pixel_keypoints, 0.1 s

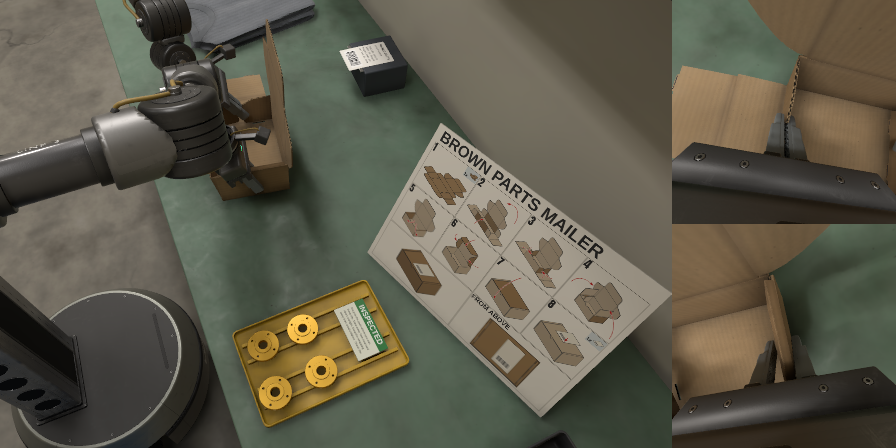R -169 -90 1101, 34 45 82, 23 81 -54, 22. L -216 -257 1204, 53 36 76, 23 81 -54, 3. Base. Camera 899, 0 -56 -83

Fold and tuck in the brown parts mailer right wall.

R393395507420434504422452508 L370288501408337502407330499 B500500500
